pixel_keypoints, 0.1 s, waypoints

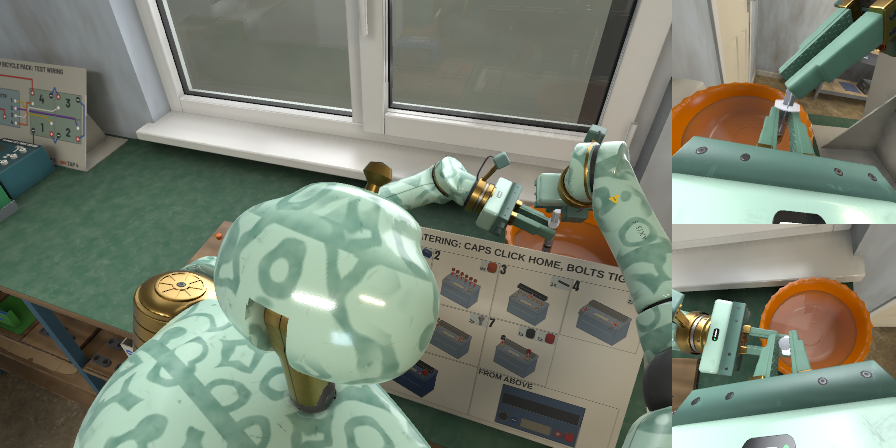R 393 -31 836, 19 19 96, 98 6 -20, 16. L 393 9 875, 86 45 -24, -49 60 -63, 15. Base. Camera 772, -8 -75 -66

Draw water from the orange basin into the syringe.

R743439491715465491727467495 L650463501709512507711501496 B500500500
